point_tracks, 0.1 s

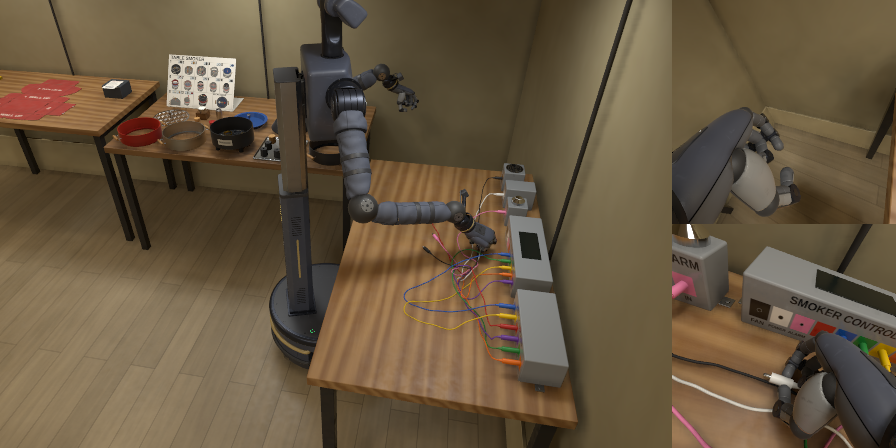R 511 75 1841, 11 55 83, 95 18 -25, 0, tips 16 36 106, 19 57 106, 7 45 63, -10 43 56, -22 42 51. L 329 -505 2341, 19 92 33, -84 33 -44, 12, tips 17 -27 107, 17 -66 108, 6 -44 74, -10 -40 66, -21 -39 60. Base. Camera 2032, -1 -80 -60
0: (483.8, 225.5, 1.742)
1: (476.8, 243.6, 1.843)
2: (482.6, 244.6, 1.838)
3: (0.016, 0.036, 0.106)
4: (0.019, 0.057, 0.106)
5: (0.007, 0.045, 0.063)
6: (-0.010, 0.043, 0.056)
7: (-0.022, 0.042, 0.051)
10: (404.1, 83.7, 2.301)
11: (405.3, 111.6, 2.334)
12: (410.9, 109.9, 2.348)
13: (0.017, -0.027, 0.107)
14: (0.017, -0.066, 0.108)
15: (0.006, -0.044, 0.074)
16: (-0.010, -0.040, 0.066)
17: (-0.021, -0.039, 0.060)
base: (0.000, 0.000, 0.000)

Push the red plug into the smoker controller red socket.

0: (484.3, 224.2, 1.741)
1: (477.2, 242.4, 1.843)
2: (483.0, 243.4, 1.838)
3: (0.019, 0.048, 0.099)
4: (0.021, 0.049, 0.102)
6: (-0.011, 0.044, 0.055)
7: (-0.021, 0.041, 0.051)
10: (404.2, 83.7, 2.301)
11: (405.3, 111.6, 2.334)
12: (410.9, 109.9, 2.348)
15: (0.007, -0.044, 0.074)
